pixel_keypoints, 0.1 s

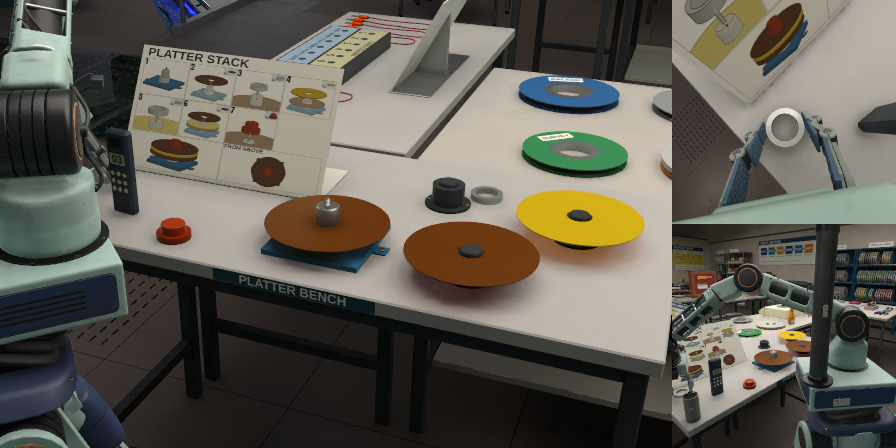R -476 -120 1842, 34 70 63, 59 36 -72, 62. Base. Camera 768, 1 -89 -45

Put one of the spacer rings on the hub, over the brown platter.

R234316487258377485272393490
